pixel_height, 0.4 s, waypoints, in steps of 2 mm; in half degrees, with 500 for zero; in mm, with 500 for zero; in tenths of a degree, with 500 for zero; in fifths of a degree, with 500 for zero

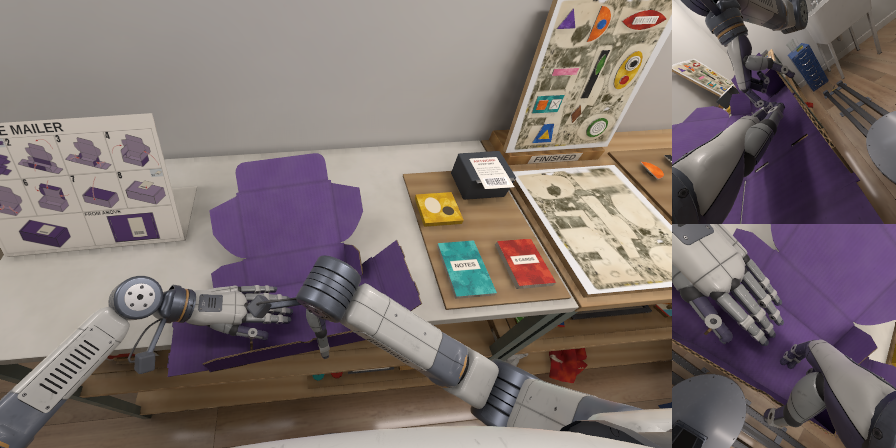R -29 619 216, 7 92 -39, -18 40 90, 71, tips 15 3 125, 23 88 126, 6 90 125, -10 40 66, -21 39 60. L -187 656 237, 22 97 4, -96 23 -16, 24, tips 56 -104 74, 27 -142 98, 4 -143 113, -18 -144 99, -40 -123 85. Base. Head -6 52. Camera 1502, 0 79 62, 100 0 0

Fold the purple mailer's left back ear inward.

R321335437496500498508t500502500i503512499m500506501r500500500l500500500 L194333423498493505505t500499500i500499499m500490489r500499498l500500500 B500499500
